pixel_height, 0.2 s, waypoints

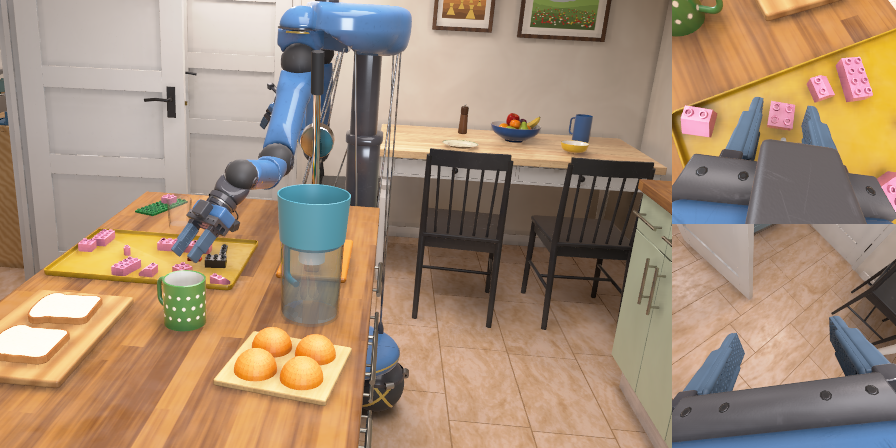R -253 499 2871, -36 67 64, 62 -34 71, 94. L -307 545 1393, -47 67 -58, -78 0 63, 45. Base. Camera 599, 1 32 95, 100 -5 0

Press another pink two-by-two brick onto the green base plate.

R271119100 L183257041 B500500500
